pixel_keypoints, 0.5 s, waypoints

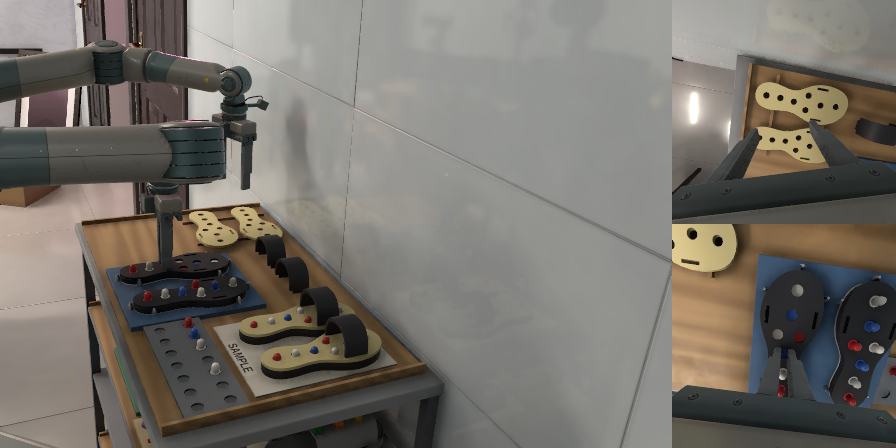R -379 81 1523, -7 92 38, 44 37 -82, 12. L -271 -117 1808, -7 92 38, 71 31 -63, 90. Base. Camera 726, 7 -92 -38

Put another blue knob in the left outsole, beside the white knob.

R329479500327547504333560496 L398367500 B500500500
